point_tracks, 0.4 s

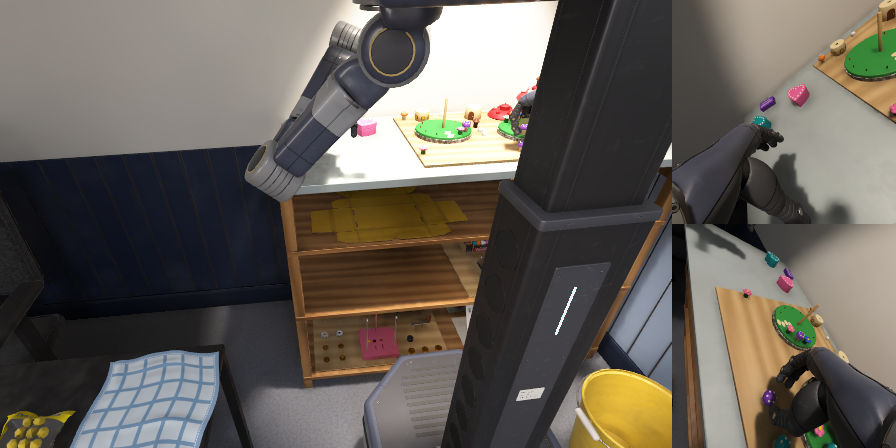R 513 -248 1021, 3 83 56, -74 -35 57, 32, tips 15 23 124, 24 70 126, 6 70 125, -10 40 66, -22 39 60. L 36 -253 970, 3 83 55, 11 54 -83, 96, tips 15 12 123, 21 -106 124, 4 -106 125, -13 -107 122, -28 -104 102. Base. Camera 1303, -3 -83 -55
0: (538.1, 84.5, 0.953)
1: (536.4, 132.8, 1.006)
2: (516.4, 128.6, 1.035)
3: (0.015, 0.023, 0.124)
4: (0.024, 0.070, 0.126)
5: (0.006, 0.070, 0.125)
6: (-0.010, 0.040, 0.066)
7: (-0.022, 0.039, 0.060)
10: (348.6, 74.6, 0.904)
11: (352.8, 131.8, 0.922)
12: (346.1, 116.8, 1.019)
13: (0.015, 0.012, 0.123)
14: (0.021, -0.106, 0.124)
15: (0.004, -0.106, 0.125)
16: (-0.013, -0.107, 0.122)
17: (-0.028, -0.104, 0.102)
base: (0.000, 0.000, 0.000)

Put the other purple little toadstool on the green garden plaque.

0: (537.8, 86.2, 0.956)
1: (536.1, 134.3, 1.008)
2: (516.1, 130.2, 1.038)
7: (-0.021, 0.040, 0.059)
10: (348.5, 74.6, 0.904)
11: (352.7, 131.8, 0.922)
12: (346.1, 116.8, 1.019)
